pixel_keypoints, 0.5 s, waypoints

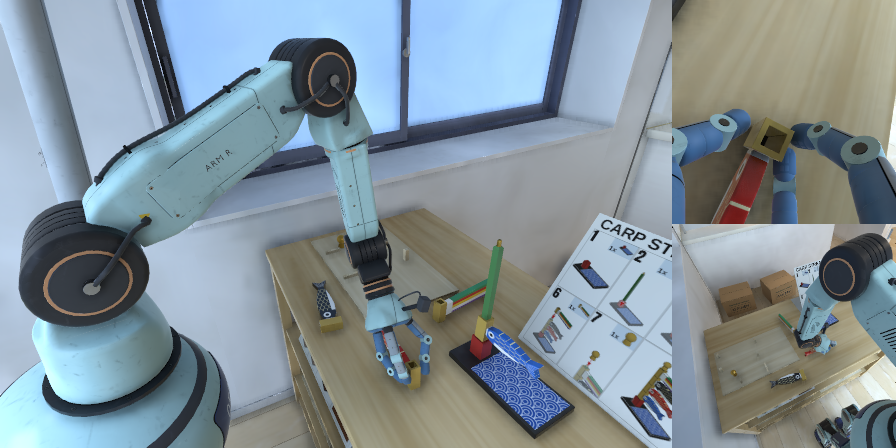R 132 281 667, 29 93 -22, -93 22 -28, 25, tips 0 -37 147, 11 7 147, -11 7 147. Base. Camera 606, -7 -88 -47

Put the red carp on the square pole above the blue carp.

R548627499573717493564723504t500506500i495497500m505496500 B500500500
